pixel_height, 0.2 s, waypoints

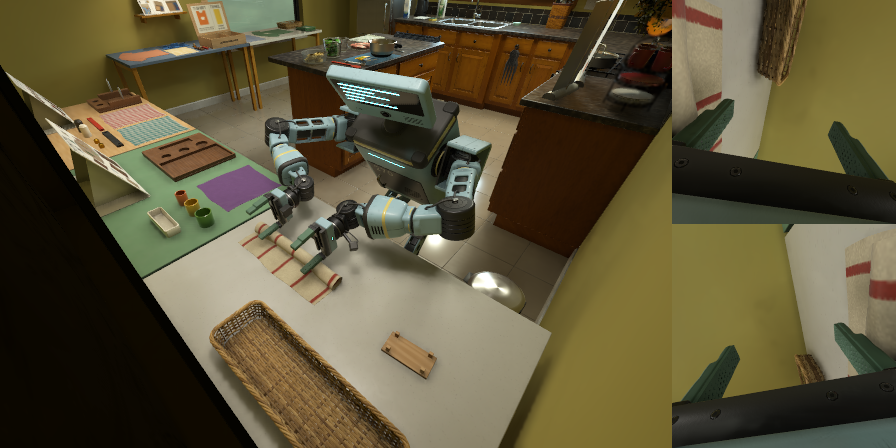R -260 638 758, -69 17 -71, 12 98 12, 108. L -107 640 608, -68 19 -71, -13 -98 -13, 108. Base. Camera 737, -1 65 76, 100 1 0

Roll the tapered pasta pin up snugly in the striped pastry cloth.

R245231092501500500502 L288267091500500500502 B500500500
